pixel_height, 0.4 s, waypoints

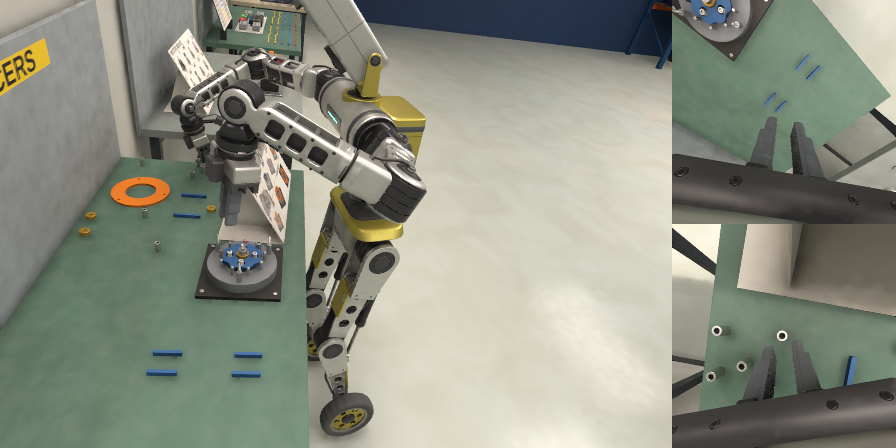R -335 743 1376, 31 94 15, 43 0 -90, 20. L -138 472 683, -10 99 -6, 53 0 -85, 18. Base. Camera 824, 7 56 82, 99 -12 0

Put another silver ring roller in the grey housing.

R210162076500500500500 L227214352 B500500500
